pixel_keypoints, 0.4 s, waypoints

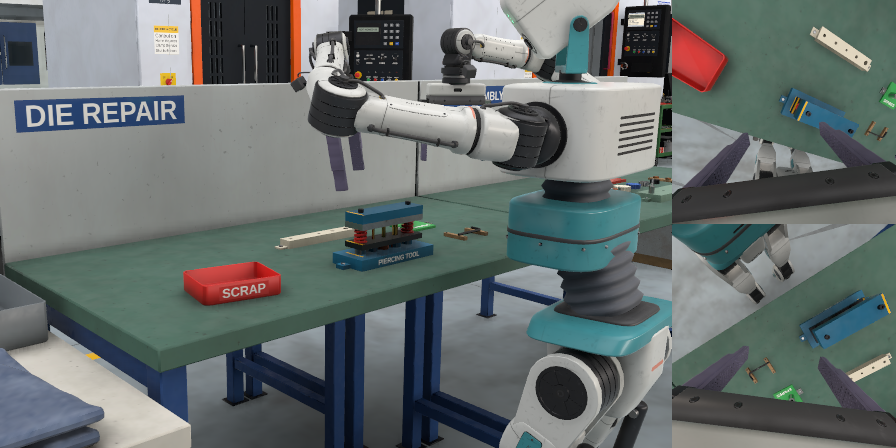R 275 -161 1813, -1 98 21, -100 0 -4, 128. L 29 -103 1603, 15 93 33, 27 -36 89, 128. Base. Camera 448, 1 -98 -21

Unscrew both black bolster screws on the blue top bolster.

R616319499645396498583396500 L517327512537408497494419510 B500500500
